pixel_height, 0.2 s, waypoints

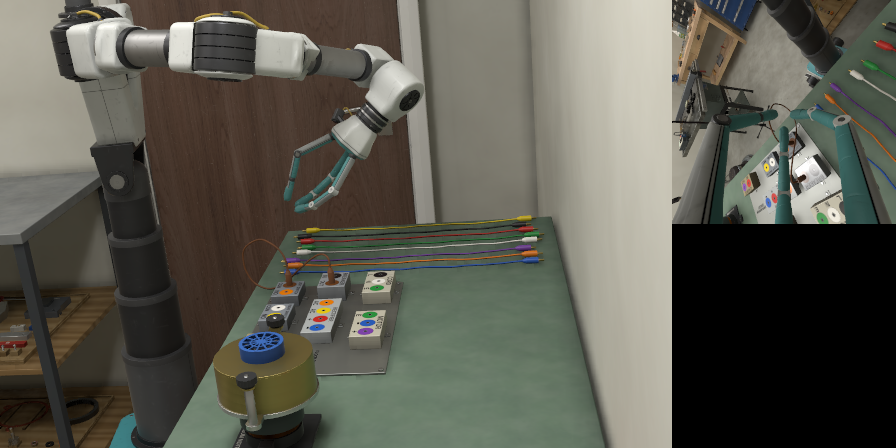R -132 504 1691, -74 67 -2, 67 74 2, 23, tips 0 -18 200, 15 9 200, -16 9 200. Base. Camera 664, -3 31 95, 99 11 0

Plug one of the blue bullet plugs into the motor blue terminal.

R309242061500506504501t500500500i501499500m500500500 B500500500
